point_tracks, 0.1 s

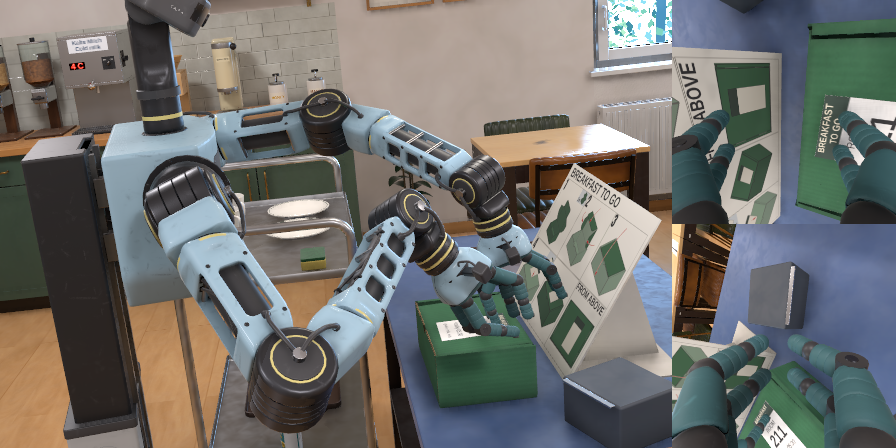R 246 139 1203, 72 66 22, -62 75 -24, 16, tips 19 -21 131, 19 11 131, -19 11 131, -19 -21 131. L 310 127 1396, 40 88 26, -92 40 7, 99, tips 19 58 131, 19 -58 131, -19 -58 132, -19 58 131. Base. Camera 1511, -10 -96 -27
0: (450.2, 266.2, 1.177)
1: (515.6, 311.2, 1.208)
2: (501.1, 331.1, 1.199)
3: (0.019, -0.021, 0.131)
4: (0.019, 0.011, 0.131)
5: (-0.019, 0.011, 0.131)
6: (-0.019, -0.021, 0.131)
10: (498.0, 236.3, 1.365)
11: (489.8, 314.2, 1.400)
12: (557.3, 286.0, 1.392)
13: (0.019, 0.058, 0.131)
14: (0.019, -0.058, 0.131)
15: (-0.019, -0.058, 0.132)
16: (-0.019, 0.058, 0.131)
base: (0.000, 0.000, 0.000)

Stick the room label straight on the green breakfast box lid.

0: (451.3, 266.6, 1.175)
1: (517.1, 311.4, 1.206)
2: (502.5, 331.5, 1.197)
5: (-0.019, 0.010, 0.131)
10: (498.1, 242.3, 1.367)
11: (490.0, 319.7, 1.403)
12: (557.3, 291.5, 1.395)
14: (0.019, -0.058, 0.132)
